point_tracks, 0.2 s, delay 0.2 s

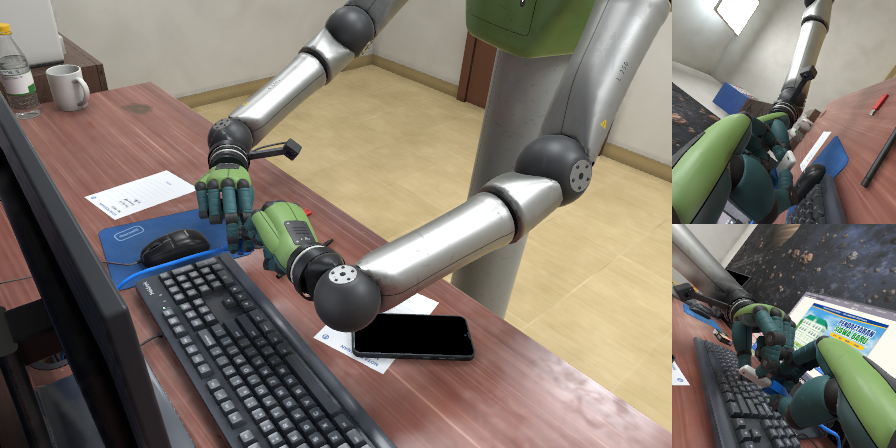R -137 28 766, 7 98 -21, 10 -22 -97, 4, tips 17 36 124, 27 55 125, 7 56 125, -10 41 56, -22 41 51. L -105 26 776, -59 24 77, 14 97 -19, 5, tips 17 -33 107, 18 -60 109, 6 -46 63, -10 -43 55, -22 -42 50. Camera 558, 4 -83 -56
0: (234.8, 161.7, 0.791)
1: (238.5, 244.4, 0.777)
2: (237.2, 241.3, 0.754)
3: (0.017, 0.036, 0.124)
4: (0.027, 0.055, 0.125)
5: (0.007, 0.056, 0.125)
6: (-0.010, 0.041, 0.056)
7: (-0.022, 0.041, 0.051)
10: (307.5, 221.1, 0.683)
11: (262.2, 249.8, 0.774)
12: (260.2, 232.6, 0.778)
13: (0.017, -0.033, 0.107)
14: (0.018, -0.060, 0.109)
15: (0.006, -0.046, 0.063)
16: (-0.010, -0.043, 0.055)
17: (-0.022, -0.042, 0.050)

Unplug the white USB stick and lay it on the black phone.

0: (233.4, 161.3, 0.791)
1: (236.5, 243.7, 0.776)
2: (235.4, 241.1, 0.757)
3: (0.021, 0.069, 0.107)
4: (0.020, 0.038, 0.117)
5: (0.005, 0.039, 0.116)
6: (-0.010, 0.043, 0.056)
7: (-0.021, 0.041, 0.051)
10: (320.1, 219.8, 0.685)
11: (273.5, 246.8, 0.776)
12: (271.9, 233.1, 0.780)
13: (0.020, -0.052, 0.094)
14: (0.022, -0.040, 0.096)
15: (0.007, -0.046, 0.063)
16: (-0.010, -0.044, 0.055)
17: (-0.022, -0.042, 0.051)
